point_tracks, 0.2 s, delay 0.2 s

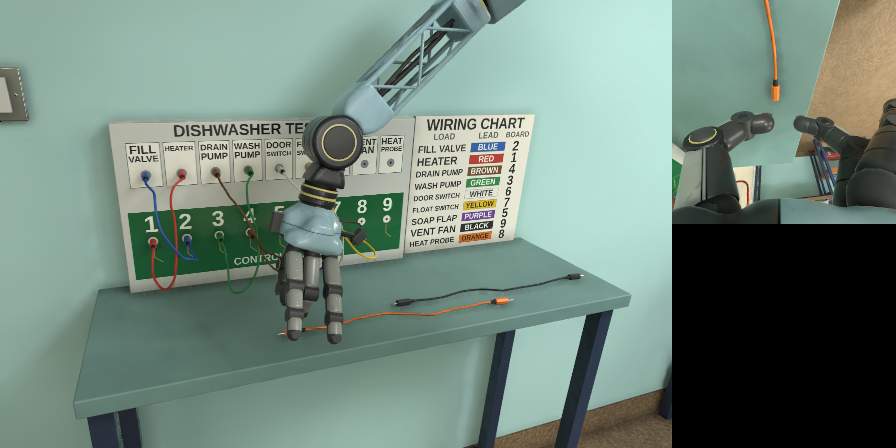R -76 137 763, -25 96 14, 35 22 -91, 23, tips 0 -24 158, 30 125 157, 0 22 160, -30 124 157. Camera 450, 3 -94 -34
0: (306.3, 236.7, 0.747)
1: (285.2, 301.6, 0.783)
2: (292.0, 311.7, 0.744)
3: (0.000, -0.024, 0.158)
4: (0.030, 0.125, 0.157)
5: (0.000, 0.022, 0.160)
6: (-0.030, 0.124, 0.157)

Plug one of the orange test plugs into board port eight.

0: (305.4, 237.2, 0.752)
1: (284.2, 301.5, 0.789)
2: (290.9, 311.6, 0.749)
6: (-0.030, 0.125, 0.157)
